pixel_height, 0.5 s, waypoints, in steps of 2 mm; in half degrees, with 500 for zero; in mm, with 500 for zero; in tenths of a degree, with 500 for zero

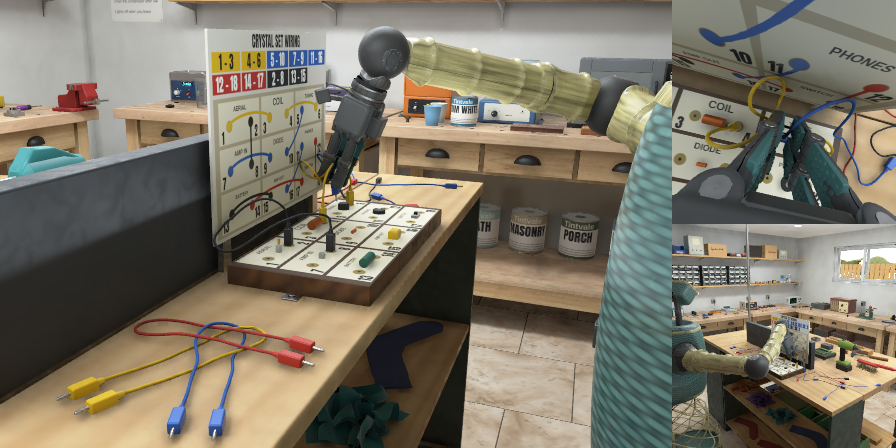R 1 235 1157, -35 93 14, 38 0 93, 11. Base. Camera 1219, 0 27 96, 100 -2 0

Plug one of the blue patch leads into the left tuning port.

R333179486500498500491 B500500500
